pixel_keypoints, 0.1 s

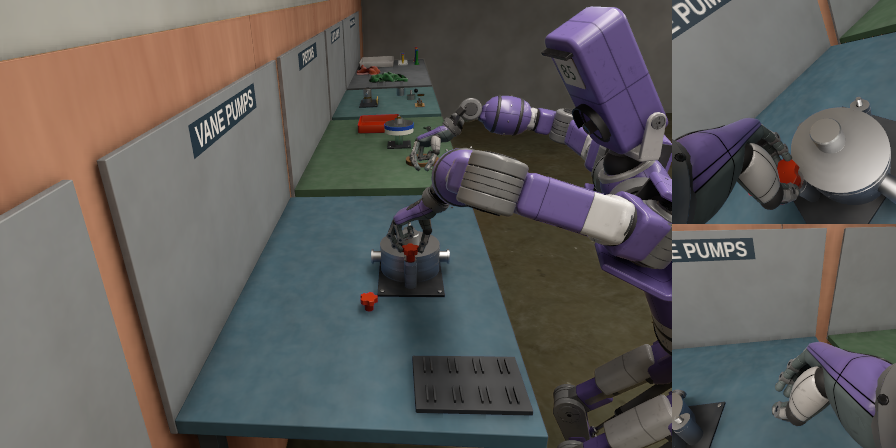R 267 -179 1561, -23 97 -11, -88 -15 46, 14, tips 15 32 124, 23 61 125, 7 61 125, -10 41 66. L 184 56 1240, 6 91 42, 92 11 -38, 32, tips 17 -23 124, 25 -70 125, 7 -71 125, -10 -43 56. Base. Camera 698, -6 -91 -42

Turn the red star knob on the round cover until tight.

R593358500589413501581412498t500500500i500500500m500501500r500500500 L573465500580536499566530501t503460483i497520494m499521492r500501500 B500500500
